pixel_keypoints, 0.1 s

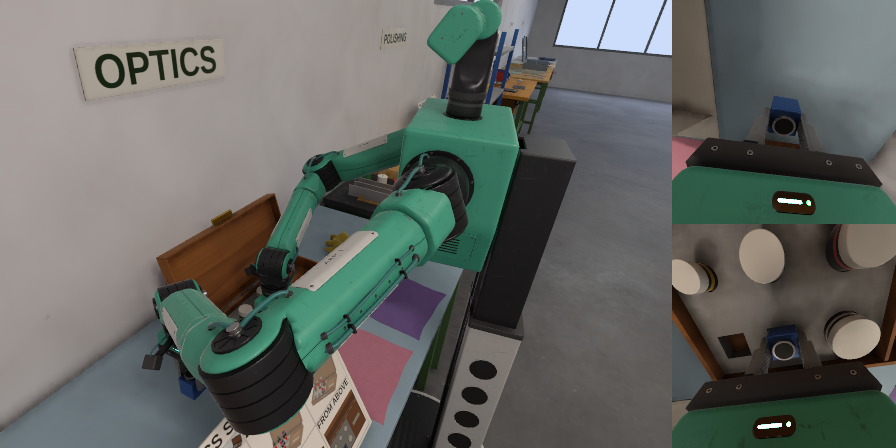R -167 280 1099, -7 87 48, 47 -40 79, 39. L -302 324 849, -6 87 49, -89 -27 37, 39. Base. Camera 829, 6 -87 -48

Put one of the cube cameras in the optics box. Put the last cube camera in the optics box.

R438600501430664496445641504 L349666500348720498365736502 B500500500
